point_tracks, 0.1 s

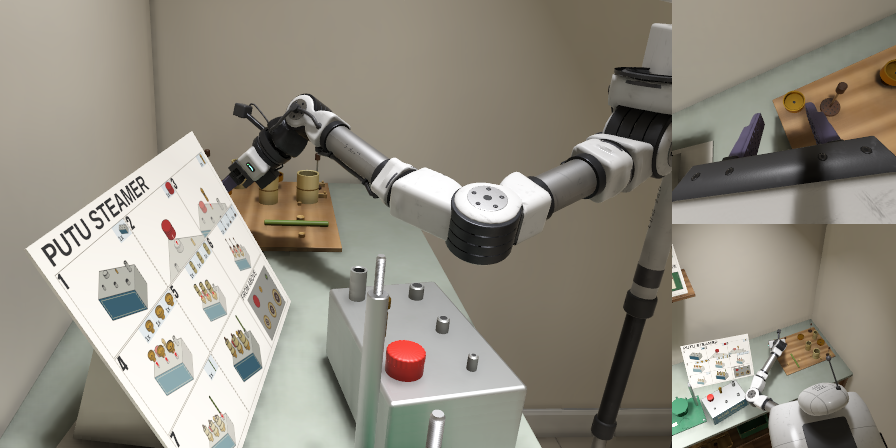R -215 -57 1101, -77 55 34, 15 -36 92, 59. Camera 473, 6 -93 -37
0: (264.2, 152.9, 1.060)
1: (208.6, 198.7, 1.064)
2: (222.9, 185.1, 1.137)

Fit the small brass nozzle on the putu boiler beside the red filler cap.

0: (252.9, 158.6, 1.085)
1: (198.5, 203.3, 1.089)
2: (213.1, 189.7, 1.161)
